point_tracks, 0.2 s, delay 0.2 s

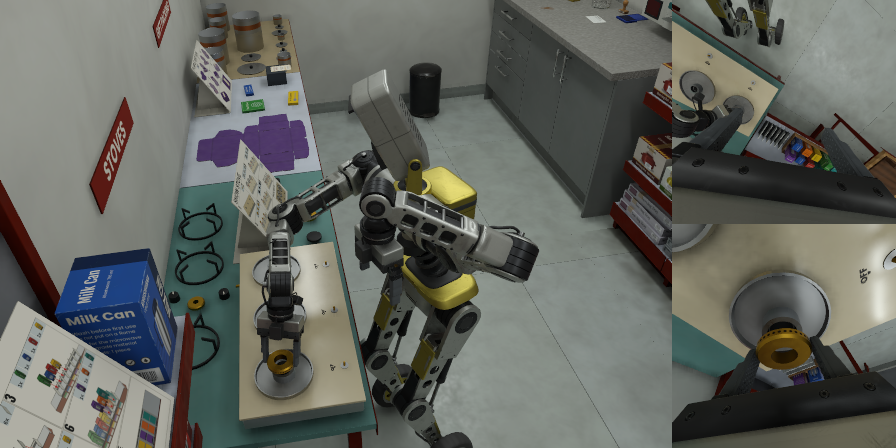R -142 349 1430, -2 96 28, 98 8 -20, 71. L 89 117 1142, 6 79 61, 46 52 -72, 110. Base. Camera 1285, -6 -79 -61
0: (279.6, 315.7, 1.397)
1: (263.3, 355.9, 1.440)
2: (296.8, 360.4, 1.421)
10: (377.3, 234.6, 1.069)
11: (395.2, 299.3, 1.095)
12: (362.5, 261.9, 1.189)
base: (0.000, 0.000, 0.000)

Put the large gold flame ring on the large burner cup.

0: (281.1, 319.9, 1.414)
1: (266.8, 359.8, 1.455)
2: (296.3, 363.8, 1.439)
10: (377.3, 234.6, 1.069)
11: (395.2, 299.2, 1.095)
12: (362.5, 261.8, 1.189)
